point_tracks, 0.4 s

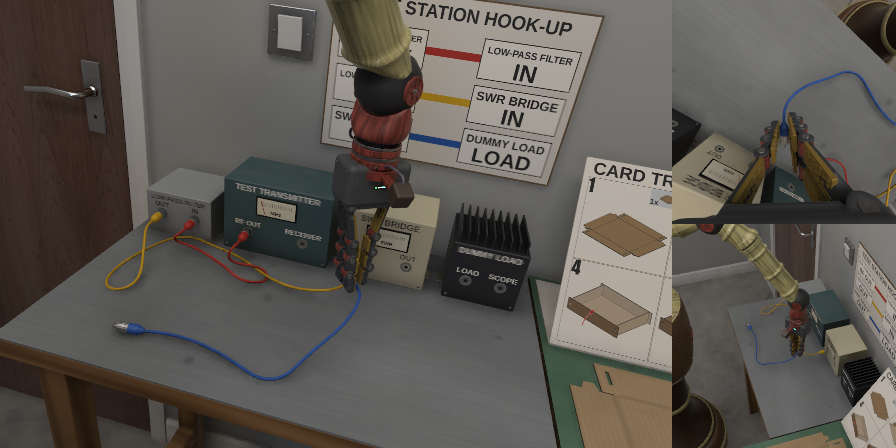R 27 71 736, -13 87 47, -91 9 -41, 13. Camera 495, 11 -88 -46
0: (366.3, 198.1, 0.679)
1: (363.3, 269.8, 0.743)
2: (343.1, 272.7, 0.729)

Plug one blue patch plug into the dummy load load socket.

0: (438.6, 203.5, 0.692)
1: (427.9, 275.4, 0.750)
2: (415.0, 275.3, 0.747)
